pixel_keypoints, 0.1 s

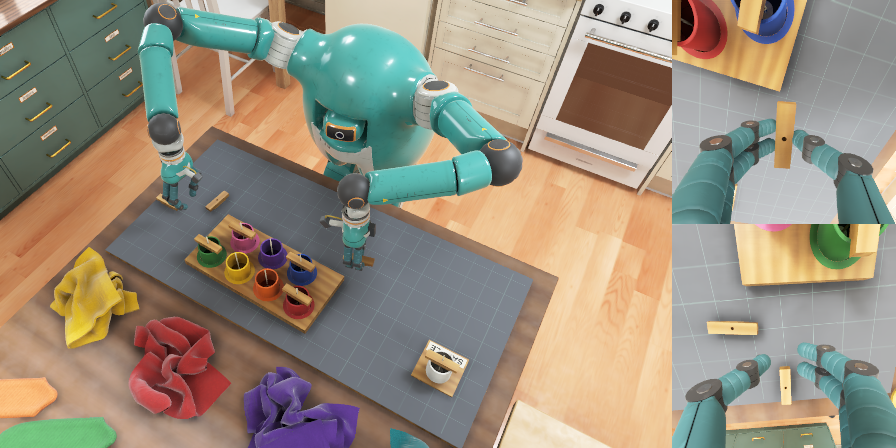R -391 -69 1450, 1 63 78, -53 66 -53, 27, tips 0 -23 145, 12 22 147, -12 21 147. L 53 78 1312, 6 62 78, 31 -76 58, 14, tips 0 16 146, 12 -15 147, -12 -15 147. Base. Camera 1207, 1 -61 -79

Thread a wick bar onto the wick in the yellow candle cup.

R326405520343446518333460521t500500500i500500500m500500500 L498501491502543488499553494t500495498i500504498m500504499 B500500500
